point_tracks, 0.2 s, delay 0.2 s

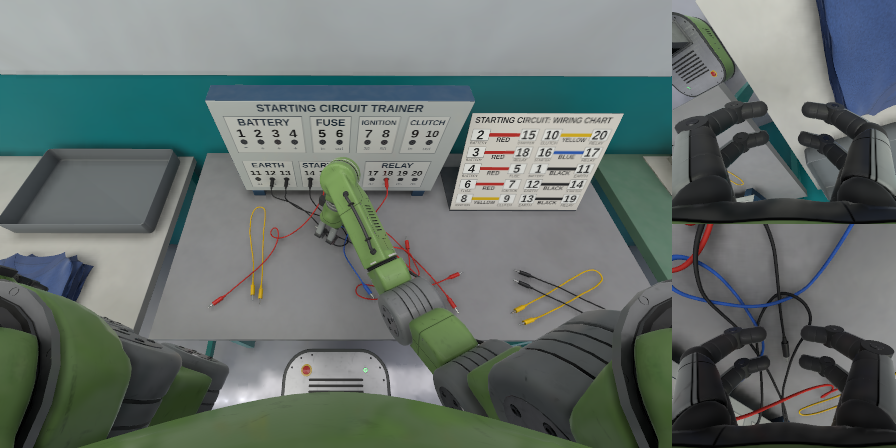R -5 16 828, -6 47 88, -52 74 -43, 33, tips 18 -25 131, 18 25 130, -18 24 131, -18 -24 130. L -642 175 611, 4 44 90, -89 -39 23, 33, tips 19 25 131, 18 -24 131, -18 -24 131, -18 24 131. Base. Head 0 60. Camera 1593, 0 -50 -87
0: (335.9, 207.7, 0.723)
1: (338.0, 221.9, 0.840)
2: (328.8, 235.0, 0.817)
3: (0.018, -0.025, 0.131)
4: (0.018, 0.025, 0.130)
5: (-0.018, 0.024, 0.131)
6: (-0.018, -0.024, 0.130)
10: (-18.0, 289.6, 0.503)
11: (38.5, 296.3, 0.617)
12: (54.1, 307.2, 0.604)
13: (0.019, 0.025, 0.131)
14: (0.018, -0.024, 0.131)
15: (-0.018, -0.024, 0.131)
16: (-0.018, 0.024, 0.131)
base: (0.000, 0.000, 0.000)
head: (0.001, 1.047)

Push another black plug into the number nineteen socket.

0: (335.0, 202.3, 0.735)
1: (334.4, 220.3, 0.847)
2: (327.6, 231.0, 0.825)
3: (0.018, -0.018, 0.131)
4: (0.018, 0.020, 0.130)
5: (-0.018, 0.019, 0.131)
6: (-0.018, -0.019, 0.130)
10: (-18.1, 289.6, 0.503)
11: (38.5, 296.4, 0.616)
12: (54.0, 307.2, 0.604)
